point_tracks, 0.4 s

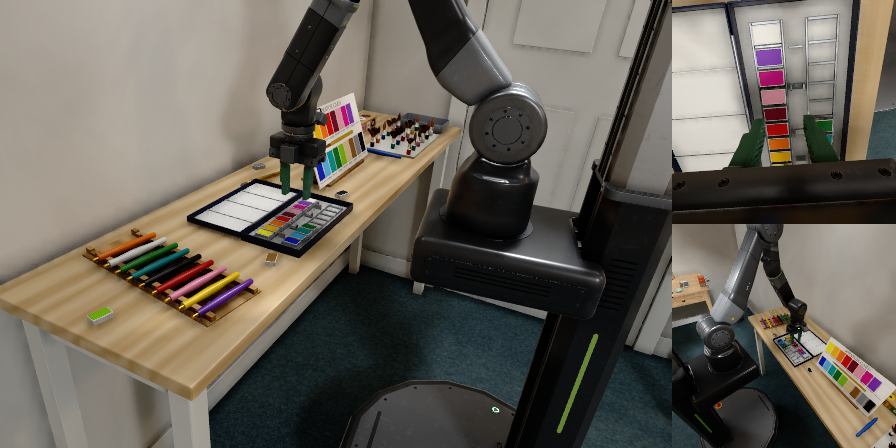R -87 -71 1071, -7 89 45, 90 25 -35, 41. Base. Camera 497, 7 -89 -45
0: (297.0, 136.7, 1.018)
1: (283.0, 187.2, 1.082)
2: (307.4, 193.4, 1.061)
base: (0.000, 0.000, 0.000)

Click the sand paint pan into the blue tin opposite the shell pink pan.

0: (271.9, 122.4, 1.091)
1: (260.2, 170.5, 1.155)
2: (282.7, 176.0, 1.134)
